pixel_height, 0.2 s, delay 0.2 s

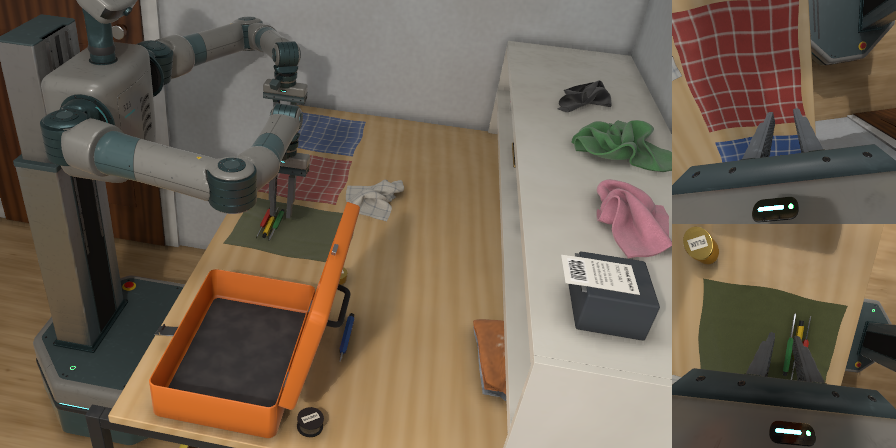R -85 997 1477, -2 99 -15, -98 0 18, 34. L -102 971 1885, 0 100 0, -98 0 18, 36. Base. Camera 1068, 4 57 82, 100 -6 0

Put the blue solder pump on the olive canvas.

R301223085485500503500 L283132097 B500500500
